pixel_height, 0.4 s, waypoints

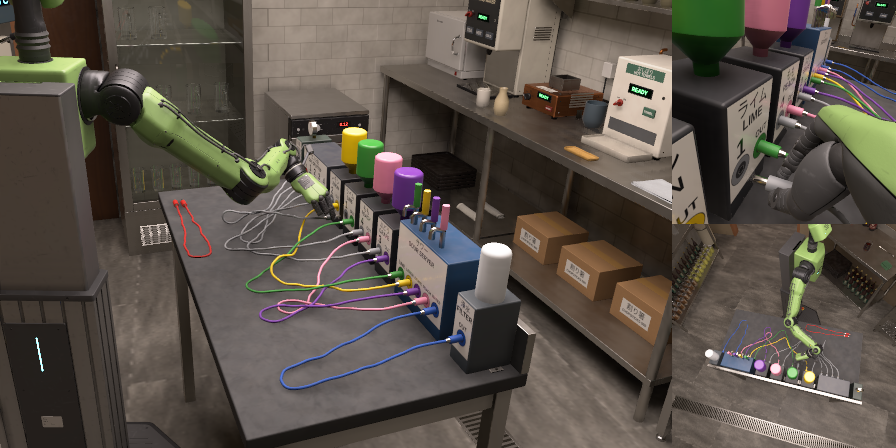R 11 768 1700, 45 89 10, 44 -12 -89, 3, tips 15 34 124, 16 60 126, 6 45 62, -10 43 56. Base. Camera 845, 2 42 91, 100 -4 0

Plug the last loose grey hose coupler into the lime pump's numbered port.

R329214077500500500497t500510497i502490497m500500501r500500500 B500500500
